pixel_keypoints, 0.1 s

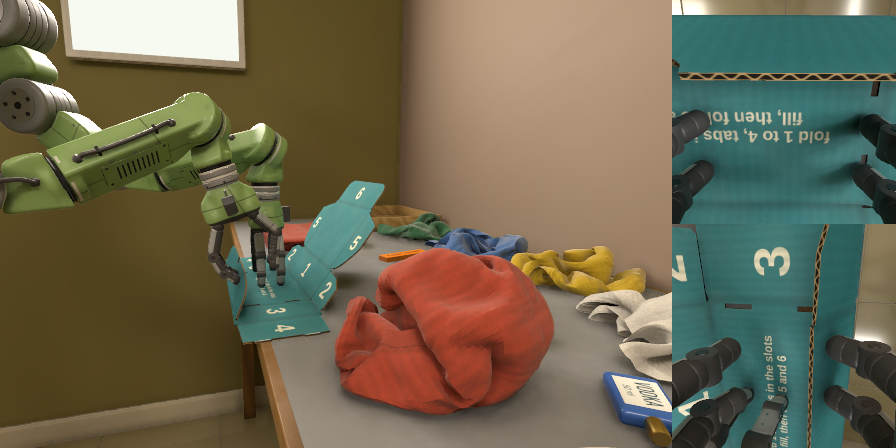R -144 74 684, 29 93 24, -91 34 -25, 52, tips 18 -34 146, 18 34 146, -18 34 146, -18 -34 146. L -142 99 811, 1 99 15, -29 -14 95, 93, tips 18 55 147, 18 -55 147, -18 -55 147, -18 55 147. Base. Camera 241, 0 -99 -16

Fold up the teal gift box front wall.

R403466507437559502393574497t500499500i500502500m500506500r500499500 L428494502426568506433592500t500501500i500497500m500498500r500500500 B500500500
